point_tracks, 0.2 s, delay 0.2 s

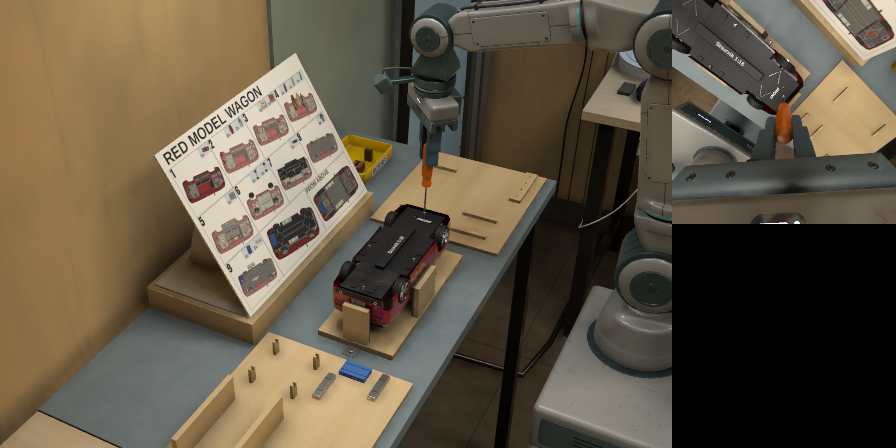R 157 -117 1511, 0 82 57, -28 -55 79, 17. Camera 983, -2 -82 -57
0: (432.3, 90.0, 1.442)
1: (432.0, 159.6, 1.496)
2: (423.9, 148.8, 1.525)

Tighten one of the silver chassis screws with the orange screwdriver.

0: (431.3, 92.0, 1.443)
1: (423.9, 158.3, 1.505)
2: (430.9, 153.6, 1.518)
